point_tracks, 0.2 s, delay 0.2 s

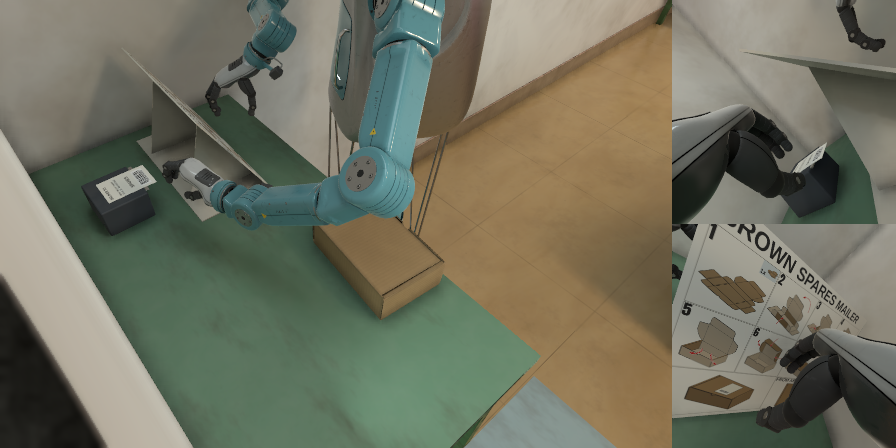R -247 -275 1171, -7 67 73, -100 0 -10, 65, tips 15 7 125, 21 87 125, 4 87 126. L -334 -84 1042, -65 19 73, 56 77 31, 32, tips 15 -22 124, 21 -69 125, 4 -69 125. Base. Camera 849, 2 -67 -74
0: (228.9, 64.0, 1.083)
1: (250.9, 109.8, 1.175)
2: (215.5, 109.0, 1.167)
3: (0.015, 0.007, 0.125)
4: (0.021, 0.087, 0.125)
5: (0.004, 0.087, 0.126)
10: (205.5, 168.9, 0.954)
11: (188.1, 193.5, 1.050)
12: (172.0, 174.3, 1.034)
13: (0.015, -0.022, 0.124)
14: (0.021, -0.069, 0.125)
15: (0.004, -0.069, 0.125)
base: (0.000, 0.000, 0.000)

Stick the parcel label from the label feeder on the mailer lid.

0: (228.9, 64.0, 1.083)
1: (251.0, 109.8, 1.175)
2: (215.5, 109.0, 1.167)
5: (0.005, 0.087, 0.126)
10: (193.6, 185.9, 1.012)
11: (169.8, 194.0, 1.102)
12: (159.9, 176.1, 1.082)
13: (0.015, -0.027, 0.124)
14: (0.021, -0.066, 0.125)
15: (0.004, -0.067, 0.125)
